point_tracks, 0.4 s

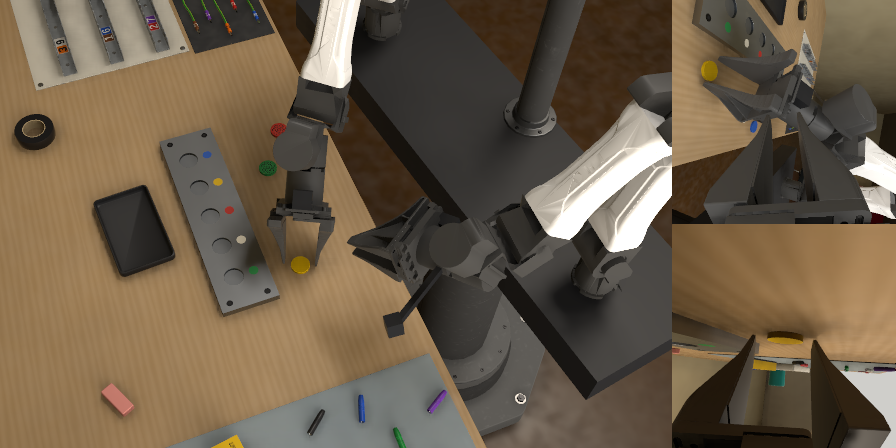R -55 52 1427, -8 99 12, 100 8 -1, 47. L 31 33 1269, -75 -31 58, -30 -63 -72, 22. Camera 1231, 3 -55 -83
0: (305.6, 179.6, 1.412)
1: (278.0, 254.6, 1.427)
2: (320.9, 258.3, 1.427)
10: (427.9, 276.2, 1.199)
11: (353.0, 237.5, 1.254)
12: (361.5, 255.9, 1.284)

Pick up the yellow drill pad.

0: (305.8, 180.5, 1.413)
1: (282.7, 255.8, 1.428)
2: (317.0, 258.7, 1.427)
10: (427.7, 276.1, 1.199)
11: (352.9, 237.3, 1.254)
12: (361.4, 255.8, 1.284)
